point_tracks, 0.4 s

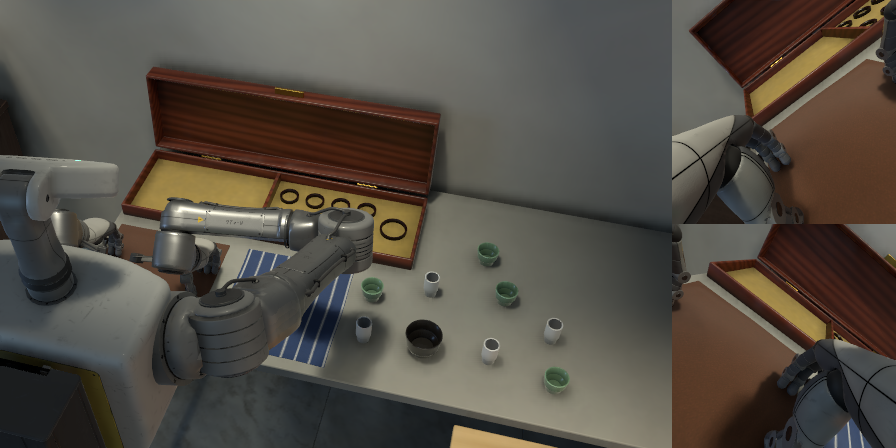R -302 121 1767, -2 70 72, 24 -69 68, 53, tips 13 16 134, 25 85 136, 6 85 135, -11 86 131. L -506 82 1798, -2 70 72, -24 69 -68, 53, tips 13 -16 134, 25 -85 136, 6 -85 135, -11 -86 131. Base. Camera 1382, 2 -70 -72
0: (190.2, 240.7, 1.681)
1: (190.3, 290.7, 1.742)
2: (202.2, 266.2, 1.791)
3: (0.013, 0.016, 0.134)
4: (0.025, 0.085, 0.136)
5: (0.006, 0.085, 0.135)
6: (-0.011, 0.086, 0.131)
10: (96.6, 222.3, 1.712)
11: (99.9, 272.1, 1.773)
12: (114.0, 248.4, 1.823)
13: (0.013, -0.016, 0.134)
14: (0.025, -0.085, 0.136)
15: (0.006, -0.085, 0.135)
16: (-0.011, -0.086, 0.131)
base: (0.000, 0.000, 0.000)

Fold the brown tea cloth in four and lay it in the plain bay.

0: (190.5, 243.9, 1.689)
1: (190.5, 293.7, 1.750)
2: (202.4, 269.1, 1.799)
3: (0.013, 0.017, 0.134)
5: (0.006, 0.086, 0.135)
10: (97.6, 225.7, 1.720)
11: (100.7, 275.2, 1.780)
12: (114.9, 251.5, 1.830)
13: (0.013, -0.017, 0.134)
15: (0.006, -0.085, 0.136)
